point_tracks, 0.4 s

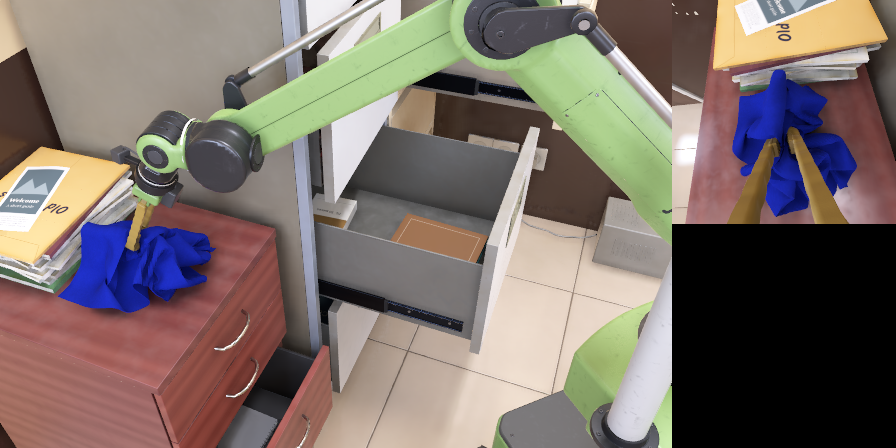R -366 25 1201, -40 60 69, 28 -64 72, 7. Camera 1112, -3 -75 -66
0: (148.9, 195.3, 1.119)
1: (131.5, 241.6, 1.191)
2: (138.9, 231.9, 1.211)

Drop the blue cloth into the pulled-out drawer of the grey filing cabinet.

0: (175.0, 168.7, 1.075)
1: (154.9, 218.9, 1.147)
2: (161.9, 210.4, 1.165)
